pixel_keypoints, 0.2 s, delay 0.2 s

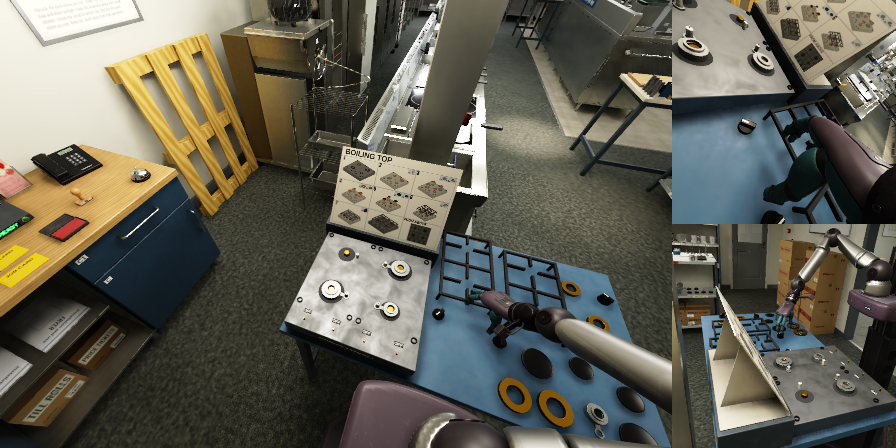R 443 282 797, 0 66 75, -29 -72 63, 80, tips 14 -1 125, 24 94 126, 6 94 125, -10 40 66, -21 39 59. Base. Camera 886, 0 -66 -75

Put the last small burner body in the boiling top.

R706652424696703426668647439t500500500i500500500m500501500r500501499l500500500 B500500500
